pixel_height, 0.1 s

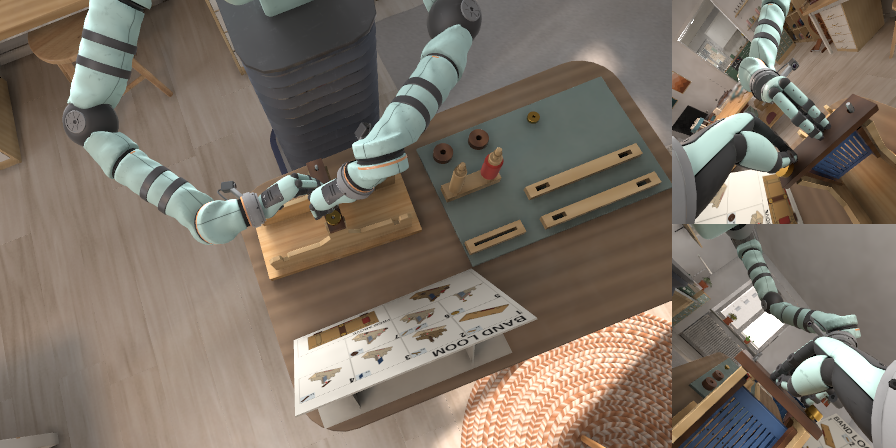R -130 888 357, 68 69 26, 64 -72 26, 0, tips 10 42 102, 18 42 105, 3 45 108. L -102 878 309, -1 100 0, 94 1 34, 0, tips 15 -38 104, 14 -43 105, 6 -37 62. Base. Camera 1117, -10 95 30, 99 10 0

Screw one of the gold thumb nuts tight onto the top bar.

R316187225500500501500t503498501i499495498m501492496 L330209238500500500527t497528501i498475501m500500501 B500500500
